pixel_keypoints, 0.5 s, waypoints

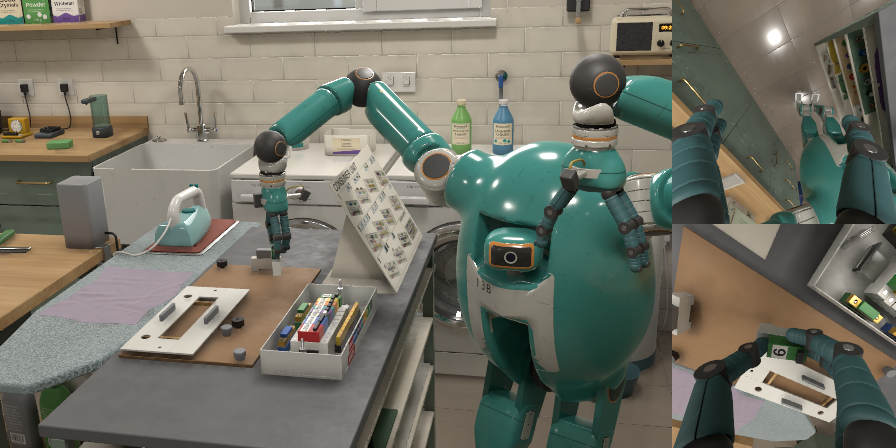R -134 53 1898, 5 95 30, 34 27 -90, 27, tips 0 -24 145, 12 10 143, -12 30 147. L 356 34 1169, 4 95 30, -72 -18 67, 126, tips 0 75 145, 12 -74 147, -12 -74 147. Base. Camera 1647, -5 -95 -30

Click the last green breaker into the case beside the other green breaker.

R469469464466546457480548472t500514494i500501500m500476493 L754411500
